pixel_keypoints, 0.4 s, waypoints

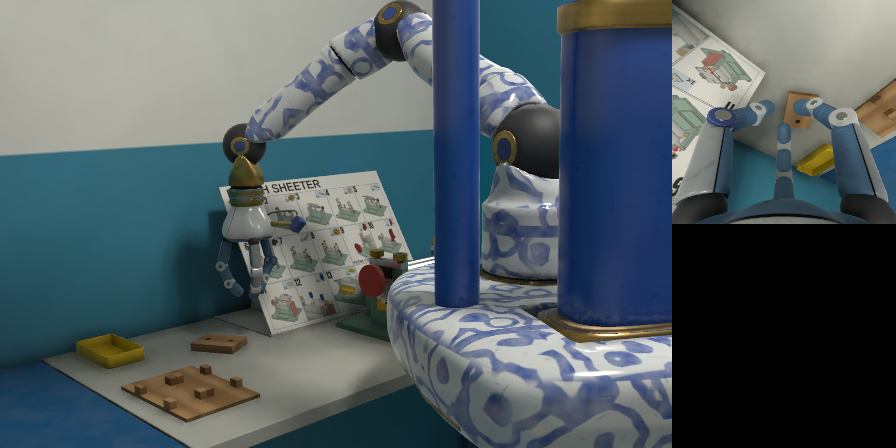R -150 113 1338, 2 99 15, -65 13 -75, 26, tips 0 -21 146, 19 10 147, -18 10 146. Base. Camera 407, -3 -99 -15

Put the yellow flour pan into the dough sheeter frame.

R411494500425591501404599498t500500500i500500500m500500500 B501569500
